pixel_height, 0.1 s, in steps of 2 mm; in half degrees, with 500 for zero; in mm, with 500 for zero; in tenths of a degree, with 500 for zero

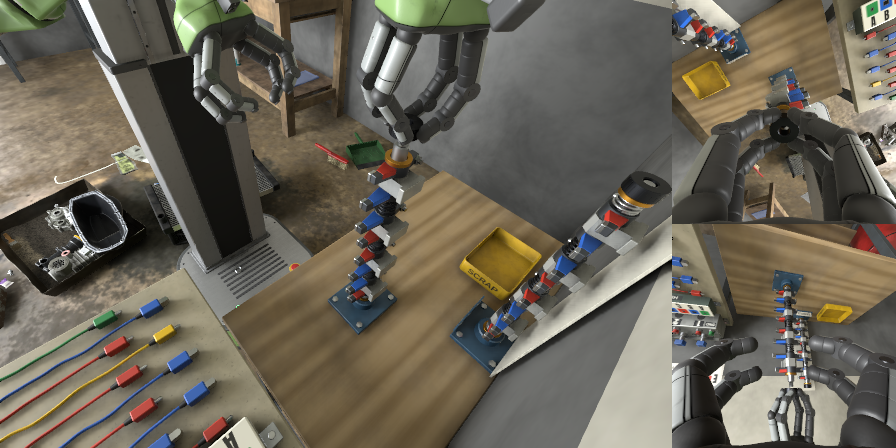R -80 212 392, 55 74 -39, 58 0 81, 50, tips 18 -33 133, 18 33 132, -18 33 132, -18 -33 132. L 84 166 292, 0 100 1, -96 0 -29, 6, tips 19 11 145, 18 -11 145, -18 -12 145, -18 12 145. Base. Camera 1285, 4 75 66, 100 -5 0

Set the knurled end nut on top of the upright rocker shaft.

R267106537500500500501t500500500i500500499m500501500r500500500 L405124557500500500494t499490495i500515493m500515493r500484493 B500500500
